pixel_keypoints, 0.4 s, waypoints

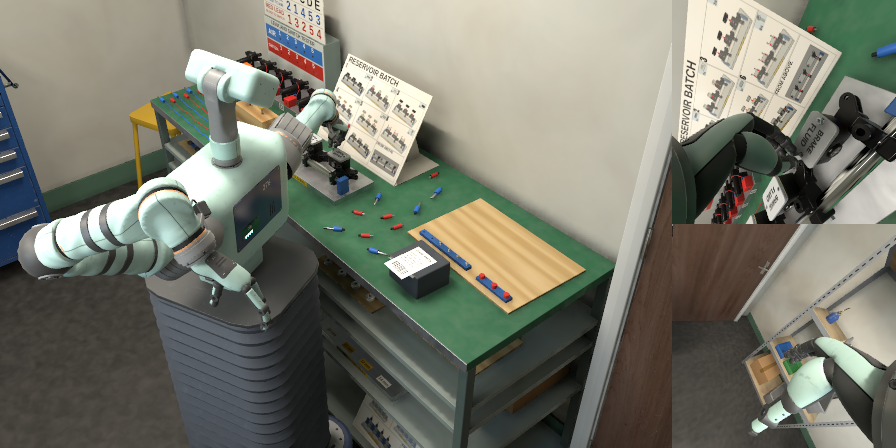R -149 136 1122, 5 79 61, 88 25 -40, 81, tips 13 -10 103, 18 89 104, 3 90 105. L -10 -248 2238, -30 64 71, -76 29 -58, 2, tips 12 -33 105, 20 -48 105, 5 -47 105. Base. Camera 1284, -4 -80 -60

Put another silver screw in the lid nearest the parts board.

R393540500 L507339501494382502497380500t500498499i500502500m500500500 B500500500
